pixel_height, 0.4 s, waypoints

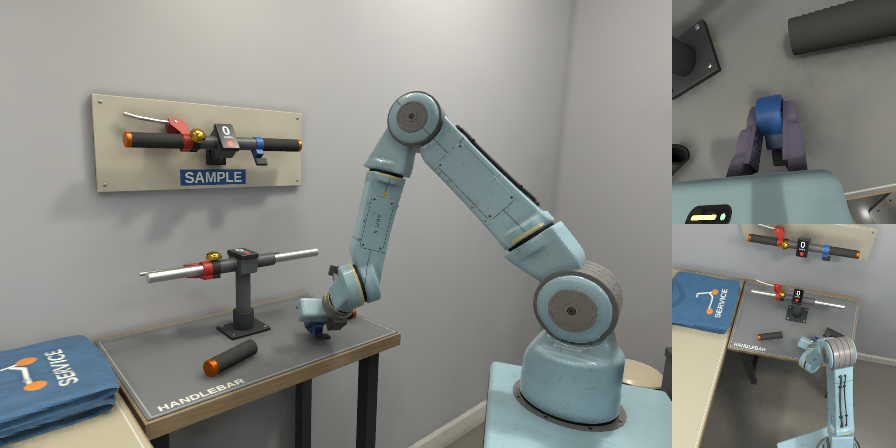R -31 379 949, -43 67 60, 88 15 46, 19. Base. Camera 410, 0 16 99, 100 -2 0

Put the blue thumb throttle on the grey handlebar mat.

R318322029510475486481 B500500500
